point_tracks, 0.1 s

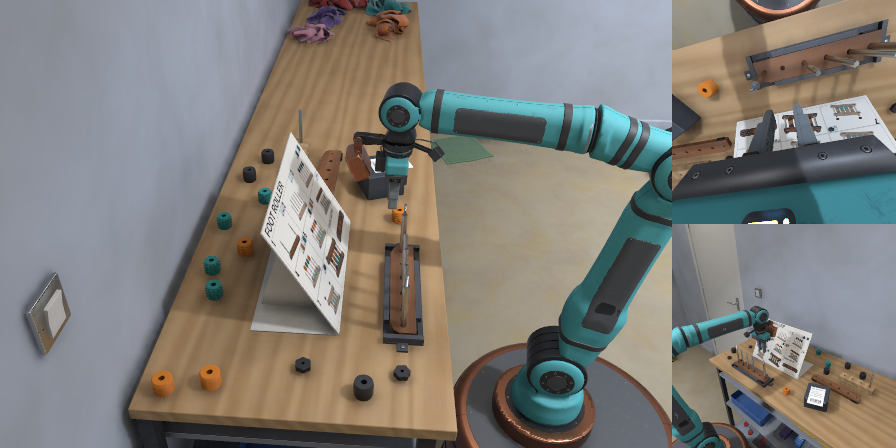R 128 -56 1403, -3 82 58, -8 57 -82, 26. Base. Camera 1824, 0 -81 -58
0: (396.4, 151.2, 1.334)
1: (391.8, 192.8, 1.422)
2: (391.8, 203.9, 1.385)
base: (0.000, 0.000, 0.000)

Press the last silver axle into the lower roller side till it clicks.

0: (383.2, 136.6, 1.387)
1: (378.4, 177.3, 1.476)
2: (378.0, 187.6, 1.439)
